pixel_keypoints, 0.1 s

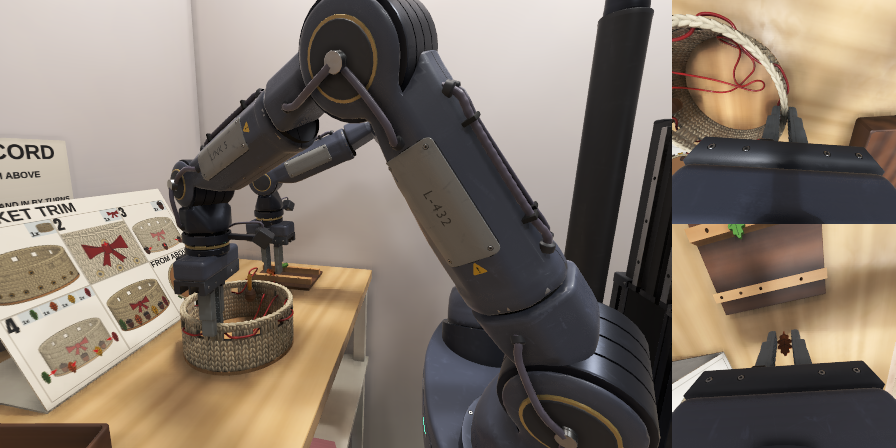R -158 111 844, 2 96 27, 94 7 -33, 20. L -194 160 529, -1 98 20, -14 19 -97, 11. Base. Camera 347, 1 -98 -20

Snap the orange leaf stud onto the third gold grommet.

R448500500438573445445574452 L372540500374653511380644491 B500500500
